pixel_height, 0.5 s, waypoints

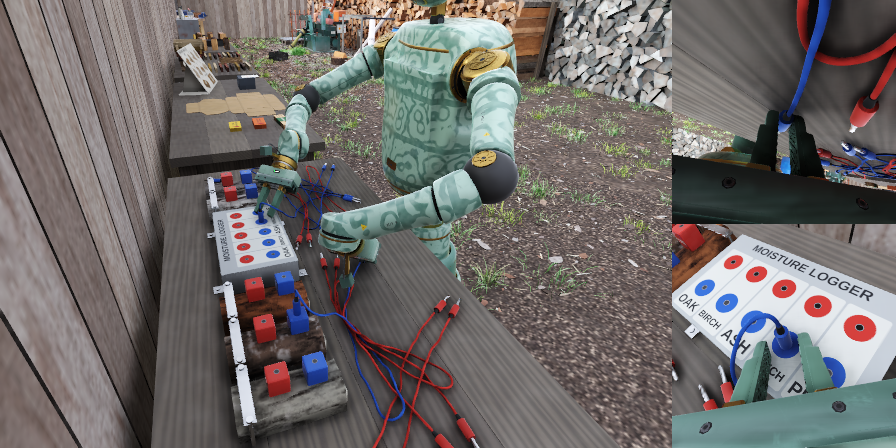R -185 494 893, -33 61 -72, -92 -2 40, 28. L 68 555 773, 29 73 62, -91 1 41, 12. Base. Camera 578, 0 51 86, 100 0 0

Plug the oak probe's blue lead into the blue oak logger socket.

R281180123547452491500 L333222124449531533488 B500500500
